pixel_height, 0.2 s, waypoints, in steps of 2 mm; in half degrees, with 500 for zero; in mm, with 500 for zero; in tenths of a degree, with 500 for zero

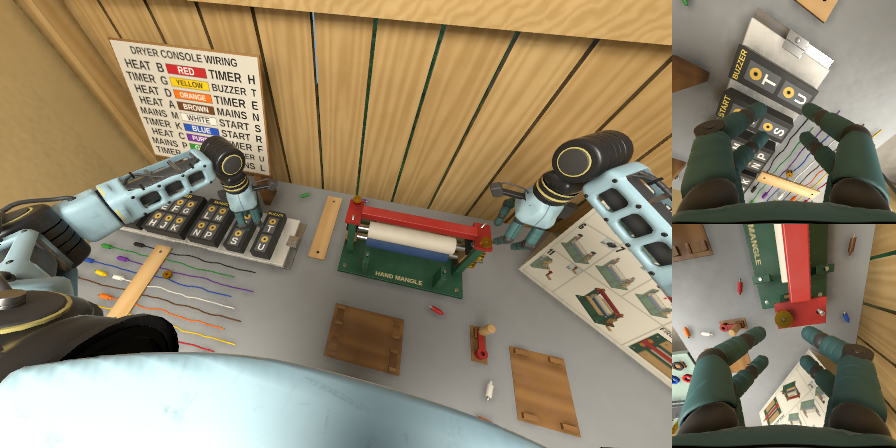R 383 483 292, 0 100 0, 37 0 93, 36, tips 19 -26 131, 19 26 131, -19 26 131, -19 -26 131. L -232 580 400, 0 100 0, 27 0 -96, 36, tips 18 26 131, 19 -26 131, -19 -26 131, -19 26 131. Base. Camera 1550, 0 84 55, 100 0 0

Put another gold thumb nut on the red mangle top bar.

R507232534500500500500t500500500i500500500m500500500r500500500 L252217485500500500501t500500500i500501500m500500500r500500500 B446499500
